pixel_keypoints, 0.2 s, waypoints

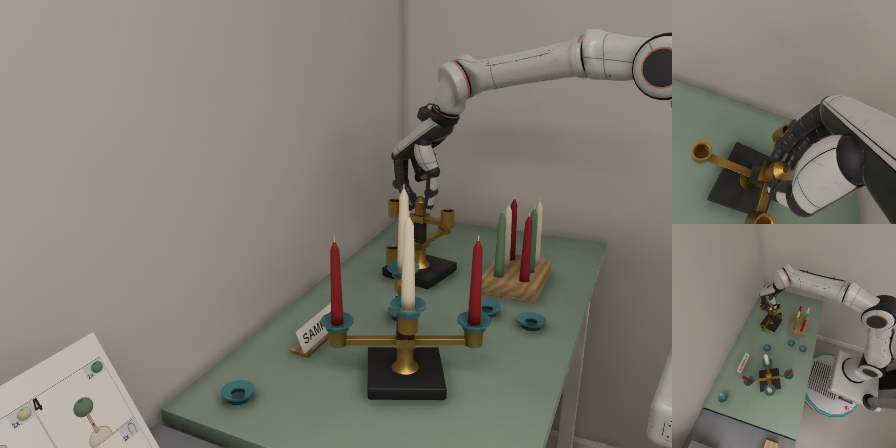R 194 -54 1412, 15 97 20, -66 -5 75, 21, tips 21 43 176, 34 85 178, 8 85 178, -14 58 81, -31 59 73. Base. Camera 627, -3 -94 -34

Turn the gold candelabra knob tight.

R578387501585465501580463496t503518495i498491497m500490496r499502498l500500500 B500500500
